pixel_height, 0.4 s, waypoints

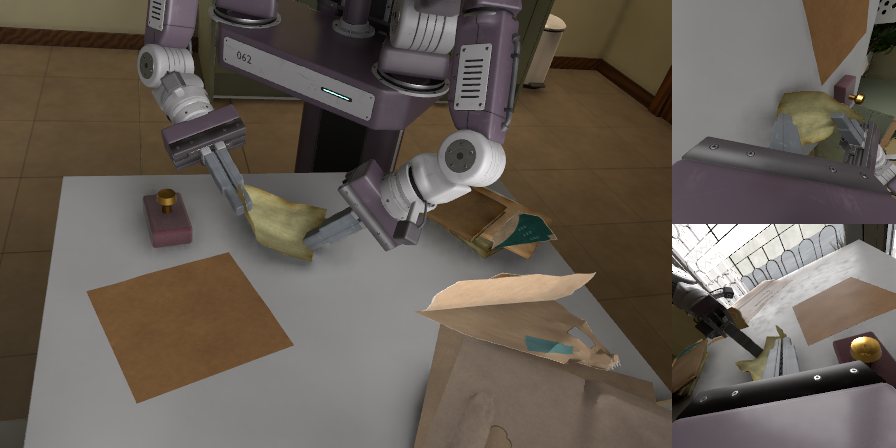R -56 503 678, 56 37 -74, -83 25 -50, 2. L 54 542 667, -64 74 19, -71 -67 22, 0. Camera 559, 10 61 79, 99 -16 0

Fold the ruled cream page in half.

R238198060522522467498 L313239014500500499501
